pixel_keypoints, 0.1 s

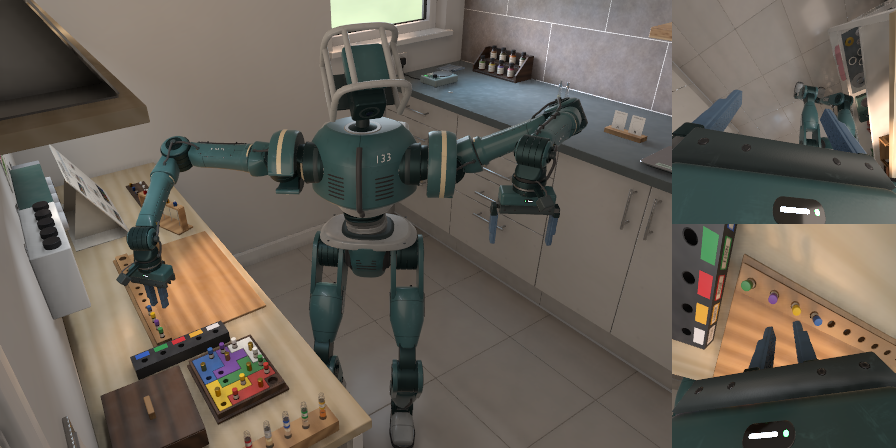R -491 217 1499, 4 86 51, -95 -12 29, 26. L 412 31 1204, 4 86 51, -99 -3 14, 110. Base. Camera 1013, -4 -86 -51

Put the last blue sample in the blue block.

R303556513320611513306607512 L689448500 B500500500
